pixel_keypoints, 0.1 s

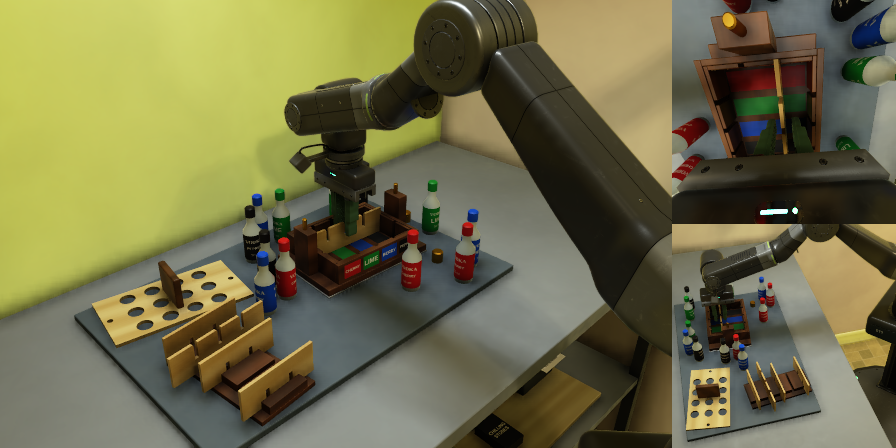R 16 2 1144, 2 88 48, -63 -36 69, 22. Base. Camera 621, -2 -88 -48

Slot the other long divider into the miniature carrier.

R508400495516500496501487496 B500500500
